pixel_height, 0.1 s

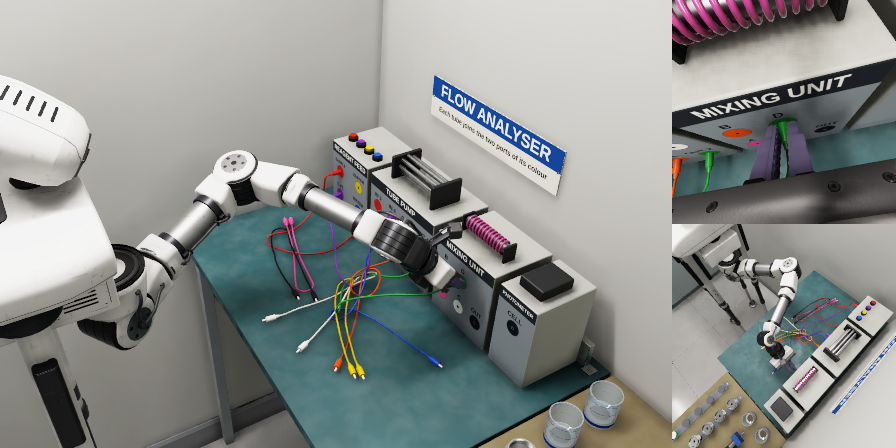R 241 892 1042, 61 71 35, 49 1 -87, 10. Base. Camera 1028, 0 58 81, 100 0 0

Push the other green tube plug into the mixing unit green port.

R453280136500500501513
